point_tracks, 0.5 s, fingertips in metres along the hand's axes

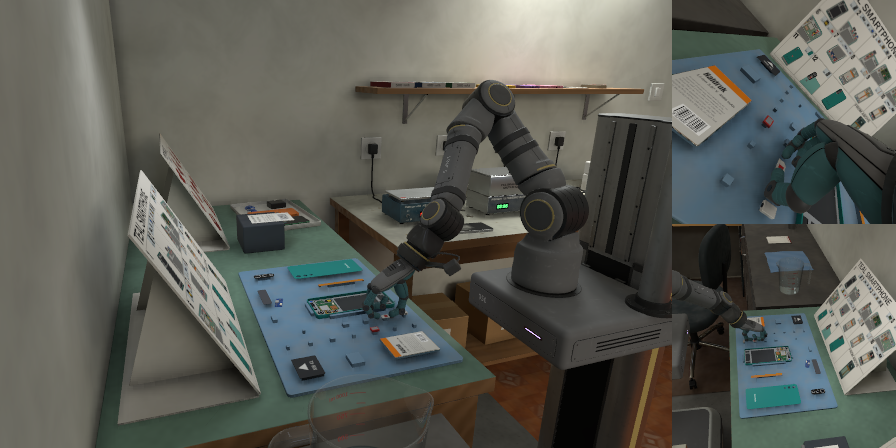R 91 180 918, -4 96 29, -97 4 -25, 8, tips 15 25 90, 15 54 92, 5 37 62. Base. Camera 452, 1 -95 -30
0: (387.3, 258.5, 0.883)
1: (389.9, 316.9, 0.921)
2: (376.0, 318.2, 0.914)
3 thumb: (0.015, 0.025, 0.090)
4 index: (0.015, 0.054, 0.092)
5 middle: (0.005, 0.037, 0.062)
base: (0.000, 0.000, 0.000)

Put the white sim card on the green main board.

0: (387.4, 258.5, 0.883)
1: (388.7, 317.0, 0.921)
2: (377.2, 318.1, 0.915)
3 thumb: (0.015, 0.028, 0.089)
4 index: (0.015, 0.048, 0.090)
5 middle: (0.005, 0.037, 0.061)
